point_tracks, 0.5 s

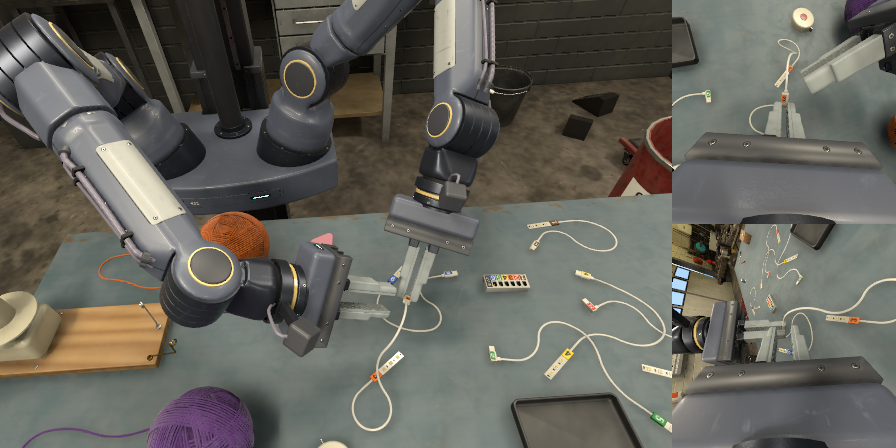R 57 96 505, 86 16 48, -27 95 16, 19. L 100 90 545, -26 94 21, -95 -29 15, 7. Camera 1395, -4 -68 -73
0: (294.2, 291.6, 0.447)
1: (384.7, 284.4, 0.502)
2: (375.8, 313.1, 0.508)
10: (435.1, 205.2, 0.520)
11: (398.6, 285.7, 0.547)
12: (417.5, 291.8, 0.543)

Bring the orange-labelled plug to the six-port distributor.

0: (294.0, 291.9, 0.447)
1: (384.6, 284.7, 0.502)
2: (375.8, 313.4, 0.508)
10: (429.1, 205.2, 0.526)
11: (395.0, 286.6, 0.547)
12: (409.1, 291.2, 0.544)
